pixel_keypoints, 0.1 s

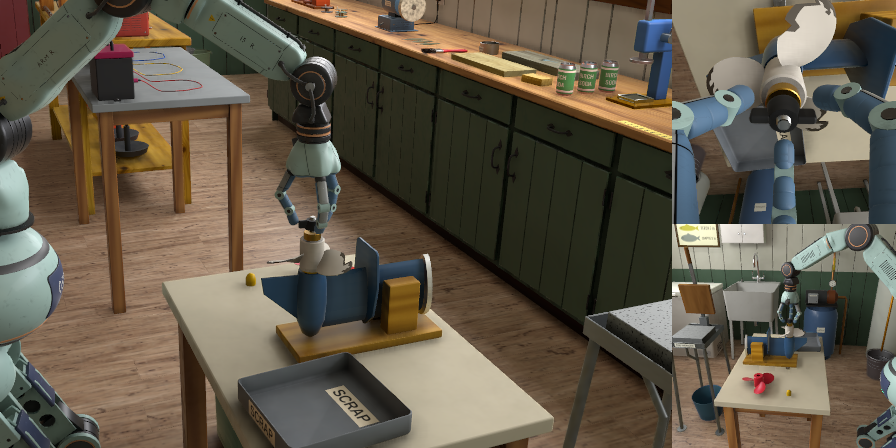R -42 -9 1502, -2 93 37, 98 8 -16, 52, tips 0 -34 147, 29 17 147, -29 17 146. Base. Camera 796, 3 -93 -36

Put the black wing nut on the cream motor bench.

R477397500459489499493494501t500505500i495498500m504498500 B500500500
